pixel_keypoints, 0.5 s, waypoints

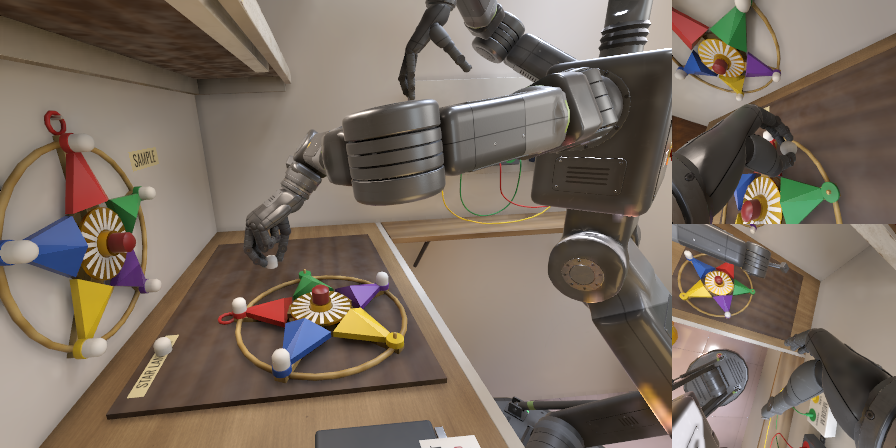R 212 -298 683, 44 87 21, -87 35 35, 96, tips 15 -12 123, 21 106 124, 4 106 125, -13 107 122, -28 104 102. L -130 66 649, 3 95 31, 91 -16 39, 16, tips 15 -30 124, 24 -60 125, 7 -62 126, -10 -42 56, -22 -42 51. Base. Camera 1211, -4 -95 -31

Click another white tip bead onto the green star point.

R578200500628264500574306500 L463468579472548568462549584t501485496i499506498m499508496r500500500l501501500 B500500500
